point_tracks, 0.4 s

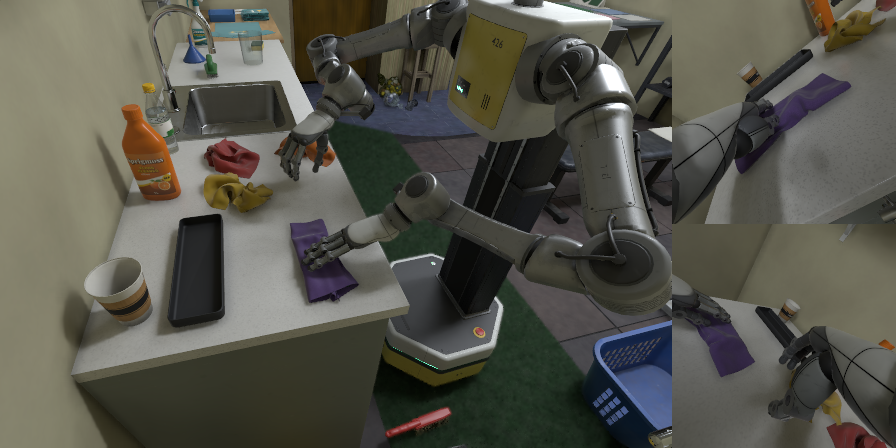R -77 -135 881, -17 83 53, -69 28 -67, 60, tips 12 13 134, 25 89 136, 6 89 135, -12 89 131. L 34 88 808, -20 76 61, 95 -1 32, 39, tips 30 -105 101, 28 -155 105, 5 -165 110, -19 -157 105. Base. Camera 1505, 3 -75 -66
0: (311.2, 123.6, 0.818)
1: (316.2, 167.2, 0.908)
2: (292.8, 172.8, 0.855)
3: (0.012, 0.013, 0.134)
4: (0.025, 0.089, 0.136)
5: (0.006, 0.089, 0.135)
6: (-0.012, 0.089, 0.131)
10: (362.5, 221.4, 0.734)
11: (361.4, 260.2, 0.817)
12: (337.8, 261.4, 0.798)
13: (0.030, -0.105, 0.101)
14: (0.028, -0.155, 0.105)
15: (0.005, -0.165, 0.110)
16: (-0.019, -0.157, 0.105)
base: (0.000, 0.000, 0.000)

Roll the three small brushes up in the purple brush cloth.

0: (311.3, 123.6, 0.818)
1: (316.2, 167.2, 0.908)
2: (292.9, 172.8, 0.854)
3: (0.013, 0.013, 0.134)
6: (-0.012, 0.088, 0.131)
10: (362.3, 222.8, 0.737)
11: (361.3, 261.3, 0.820)
12: (337.8, 262.5, 0.801)
13: (0.031, -0.105, 0.101)
